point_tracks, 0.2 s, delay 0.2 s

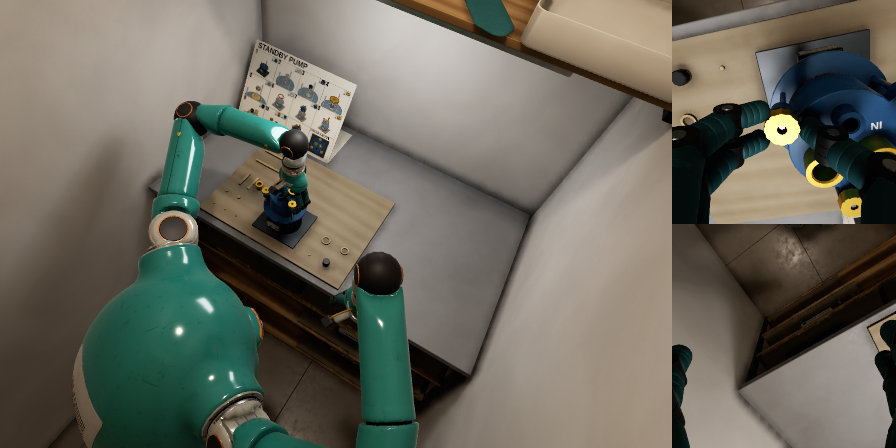R 39 210 822, -11 57 82, -49 -75 45, 126, tips 0 -75 146, 12 74 147, -12 74 147. L -127 -61 1201, -11 57 82, -71 -62 34, 19, tips 0 19 146, 12 -18 147, -12 -17 146. Base. Camera 1145, 11 -57 -82
0: (364.9, 304.6, 0.724)
1: (374.6, 362.2, 0.789)
2: (336.8, 298.6, 0.855)
3: (0.000, -0.075, 0.146)
4: (0.012, 0.074, 0.147)
5: (-0.012, 0.074, 0.147)
10: (292.1, 174.5, 1.103)
11: (286.7, 198.0, 1.208)
12: (295.9, 206.2, 1.194)
13: (0.000, 0.019, 0.146)
14: (0.012, -0.018, 0.147)
15: (-0.012, -0.017, 0.146)
base: (0.000, 0.000, 0.000)

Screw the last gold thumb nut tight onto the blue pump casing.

0: (364.9, 304.5, 0.724)
1: (374.5, 362.2, 0.789)
2: (336.7, 298.6, 0.855)
10: (292.1, 174.6, 1.103)
11: (288.9, 199.9, 1.205)
12: (293.8, 204.4, 1.197)
13: (0.000, 0.009, 0.142)
14: (0.012, -0.009, 0.145)
15: (-0.012, -0.010, 0.145)
